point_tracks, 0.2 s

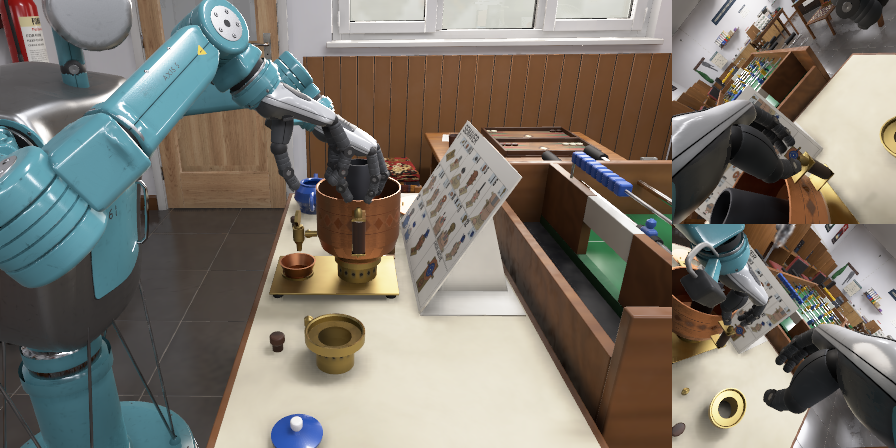R -32 -64 712, 9 90 43, 95 -21 25, 37, tips 15 21 124, 24 73 125, 7 73 125. L 38 -50 877, 11 91 39, -98 2 22, 20, tips 15 -29 125, 24 -64 126, 6 -64 125. Base. Camera 529, -1 -92 -40
0: (301.4, 87.9, 0.661)
1: (291.4, 180.4, 0.705)
2: (331.5, 172.5, 0.719)
3: (0.015, 0.021, 0.124)
4: (0.024, 0.073, 0.125)
5: (0.007, 0.073, 0.125)
10: (350.8, 123.1, 0.830)
11: (345.9, 193.7, 0.882)
12: (369.1, 193.0, 0.873)
13: (0.015, -0.029, 0.125)
14: (0.024, -0.064, 0.126)
15: (0.006, -0.064, 0.125)
base: (0.000, 0.000, 0.000)

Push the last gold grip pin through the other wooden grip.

0: (301.6, 87.6, 0.661)
1: (291.6, 180.1, 0.705)
2: (331.7, 172.2, 0.719)
10: (361.2, 98.0, 0.831)
11: (355.6, 170.1, 0.882)
12: (378.8, 169.0, 0.874)
13: (0.015, -0.030, 0.125)
14: (0.023, -0.064, 0.125)
15: (0.006, -0.065, 0.125)
